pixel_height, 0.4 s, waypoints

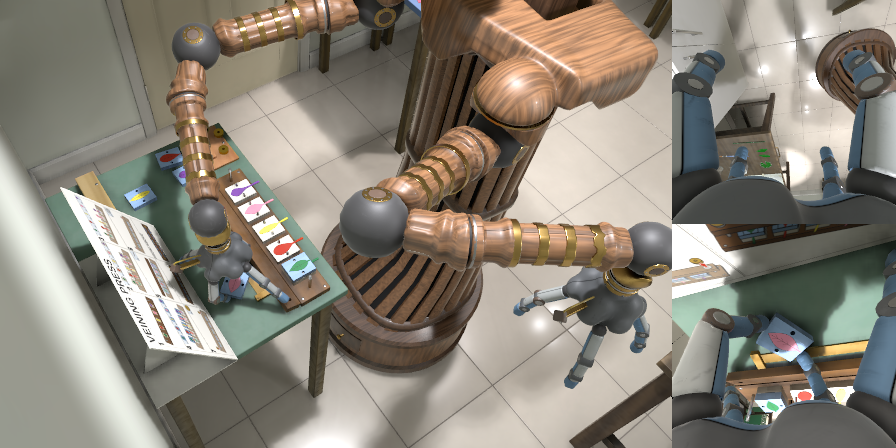R -180 1360 733, 11 99 0, 39 -5 92, 66, tips 0 -42 179, 143 0 159, 0 44 179, -142 0 161. L 514 1039 483, 0 100 0, -95 0 32, 195, tips 0 110 179, 110 0 179, 0 -110 179, -110 0 179. Camera 1383, 5 83 56, 100 -6 0

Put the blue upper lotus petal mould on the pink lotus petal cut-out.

R232277047500500500485t500503499i494500505m500497500r500500499 L577326345
